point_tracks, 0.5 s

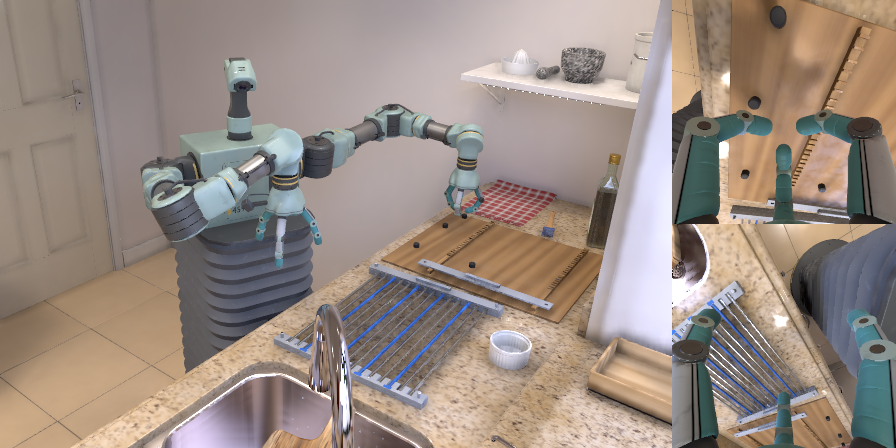R -118 49 1518, -3 91 42, 11 -42 90, 142, tips 0 -82 147, 71 41 147, -71 41 147. L 388 -35 2018, -4 91 41, 99 -1 12, 29, tips 0 23 133, 20 -11 132, -20 -12 133. Base. Camera 1128, 2 -91 -42
0: (284.3, 196.8, 1.468)
1: (278.0, 260.1, 1.445)
2: (290.6, 229.3, 1.591)
3: (0.000, -0.082, 0.147)
4: (0.071, 0.041, 0.147)
5: (-0.071, 0.041, 0.147)
10: (464.2, 175.6, 1.969)
11: (467.1, 211.7, 2.021)
12: (451.8, 211.8, 2.015)
13: (0.000, 0.023, 0.133)
14: (0.020, -0.011, 0.132)
15: (-0.020, -0.012, 0.133)
base: (0.000, 0.000, 0.000)

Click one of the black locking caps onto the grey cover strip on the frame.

0: (284.3, 196.8, 1.468)
1: (278.0, 260.1, 1.445)
2: (290.7, 229.3, 1.591)
10: (468.4, 174.2, 2.074)
11: (471.9, 209.0, 2.123)
12: (456.5, 207.8, 2.127)
14: (0.019, -0.011, 0.132)
